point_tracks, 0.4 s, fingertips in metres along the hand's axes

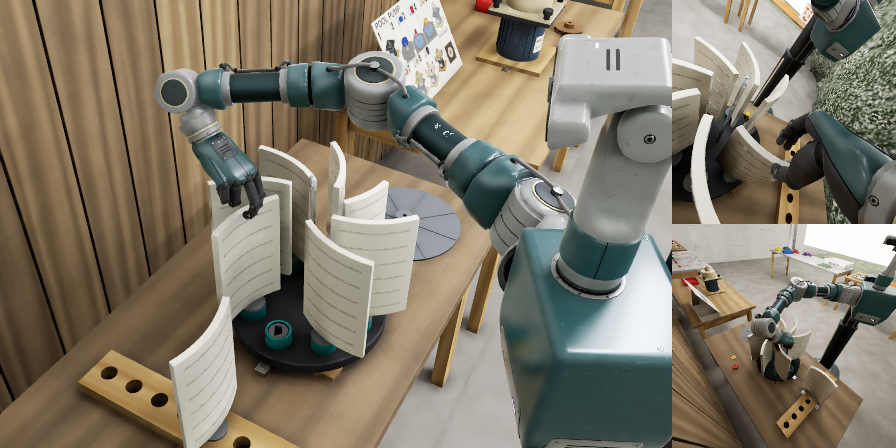R -166 -33 1220, 0 77 64, 77 41 -50, 28, tips 15 24 124, 24 68 126, 6 67 125, -10 41 58, -22 40 53. Base. Camera 1801, 4 -76 -64
0: (234.4, 146.7, 1.144)
1: (231.3, 198.6, 1.232)
2: (250.5, 209.5, 1.208)
3 thumb: (0.015, 0.024, 0.124)
4 index: (0.024, 0.068, 0.126)
5 middle: (0.006, 0.067, 0.125)
6 ring: (-0.010, 0.041, 0.058)
7 little: (-0.022, 0.040, 0.053)
base: (0.000, 0.000, 0.000)

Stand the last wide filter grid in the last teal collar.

0: (240.7, 170.6, 1.092)
1: (236.7, 222.2, 1.182)
2: (256.4, 235.7, 1.155)
3 thumb: (0.015, 0.023, 0.124)
4 index: (0.024, 0.070, 0.126)
5 middle: (0.006, 0.070, 0.125)
6 ring: (-0.010, 0.040, 0.063)
7 little: (-0.021, 0.039, 0.059)
